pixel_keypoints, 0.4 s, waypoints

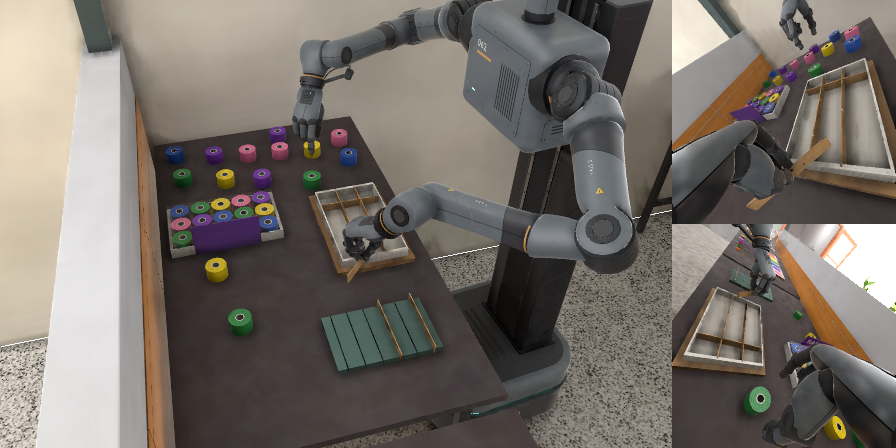R -62 -221 1605, 1 76 65, -30 63 -72, 41, tips 17 7 124, 27 85 125, 6 44 75, -13 40 67. L 63 67 1356, -2 75 67, 83 38 -40, 0, tips 16 -42 123, 24 -55 125, 6 -54 124, -13 -41 58. Base. Camera 997, -1 -76 -65

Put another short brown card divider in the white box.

R474314500479366498472382502t500500500i500500500m500500499r500500499 L524430571523491569519483572t506467481i498522490m500516490r500499499 B500500500
